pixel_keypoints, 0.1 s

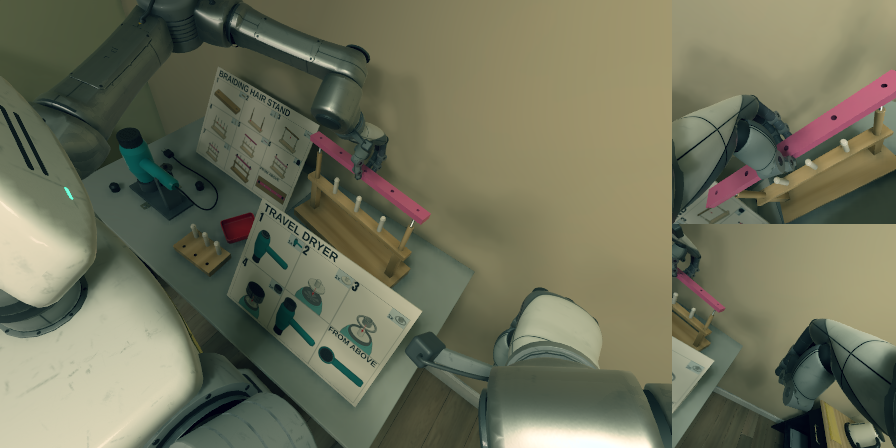R 204 143 403, 11 52 85, 65 -68 33, 0, tips 23 48 87, 19 51 134, 6 47 80, -10 43 71. L 71 -126 827, -9 64 76, -73 48 -49, 24, tips 15 -29 134, 26 -69 136, 7 -69 134, -11 -47 60. Base. Camera 861, 11 -61 -78

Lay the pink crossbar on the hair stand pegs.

R716636500t500500500i500500500m500500500r500500500 L537358502524425506533418498t497474491i498511497m500512495r500500500
